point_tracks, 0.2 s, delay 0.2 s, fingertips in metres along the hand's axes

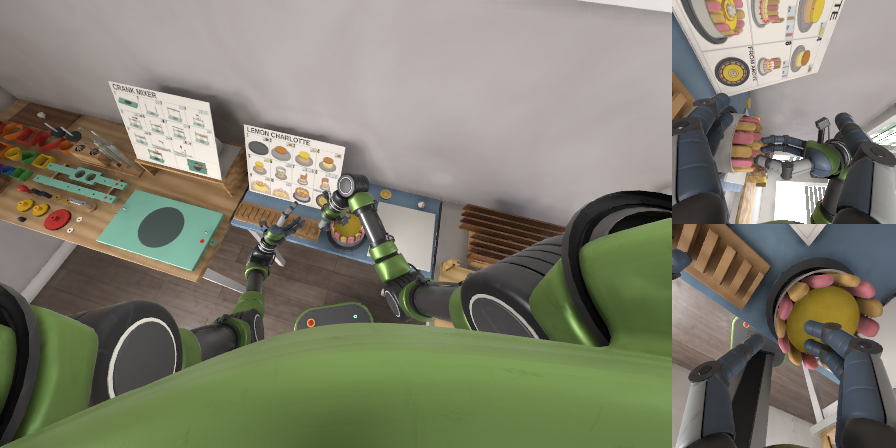R -6 2 887, 2 39 92, 88 -44 17, 44, tips 0 -31 146, 12 30 147, -12 30 147. L -147 -39 877, 66 -69 31, -1 -42 -91, 116, tips 0 67 146, 12 -66 147, -12 -65 147. Base. Camera 933, 0 -42 -91
0: (332.6, 209.9, 0.777)
1: (326.2, 227.3, 0.882)
2: (340.8, 219.9, 0.893)
3 thumb: (0.000, -0.031, 0.146)
4 index: (0.012, 0.030, 0.147)
5 middle: (-0.012, 0.030, 0.147)
10: (273.2, 235.0, 0.840)
11: (293.5, 204.1, 0.815)
12: (299.1, 220.5, 0.939)
13 thumb: (0.000, 0.067, 0.146)
14 index: (0.012, -0.066, 0.147)
15 middle: (-0.012, -0.065, 0.147)
base: (0.000, 0.000, 0.000)

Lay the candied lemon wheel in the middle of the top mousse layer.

0: (352.7, 209.3, 0.762)
1: (340.6, 220.1, 0.878)
2: (351.4, 202.5, 0.884)
3 thumb: (0.000, -0.039, 0.146)
4 index: (0.012, 0.038, 0.146)
5 middle: (-0.012, 0.038, 0.146)
10: (273.2, 235.1, 0.840)
11: (293.5, 204.2, 0.815)
12: (299.2, 220.5, 0.939)
15 middle: (-0.012, -0.066, 0.147)
